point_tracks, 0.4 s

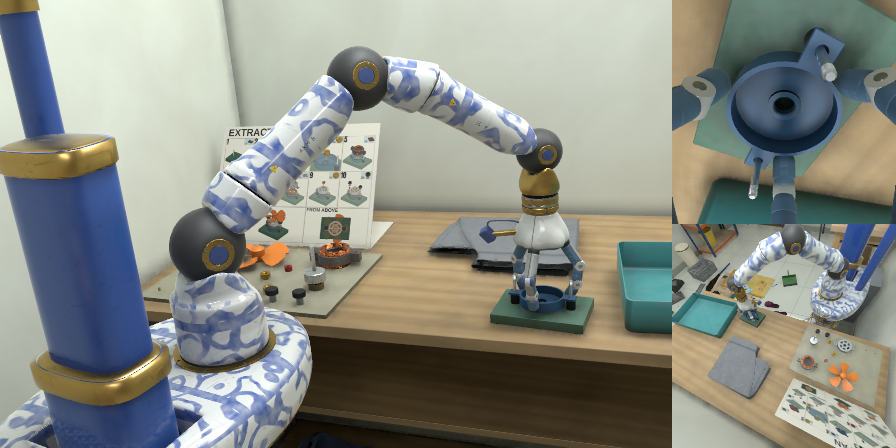R 359 119 1260, 11 95 30, 54 -31 78, 77, tips 0 -46 147, 40 24 146, -40 23 147. Base. Camera 595, -10 -94 -32
0: (539.7, 225.8, 1.224)
1: (532.1, 302.1, 1.222)
2: (549.8, 280.8, 1.298)
3: (0.000, -0.046, 0.147)
4: (0.040, 0.024, 0.146)
5: (-0.040, 0.023, 0.147)
base: (0.000, 0.000, 0.000)

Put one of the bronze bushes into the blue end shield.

0: (534.8, 208.5, 1.216)
1: (529.1, 284.7, 1.216)
2: (546.0, 265.3, 1.287)
3: (0.000, -0.041, 0.147)
4: (0.035, 0.021, 0.146)
5: (-0.035, 0.020, 0.147)
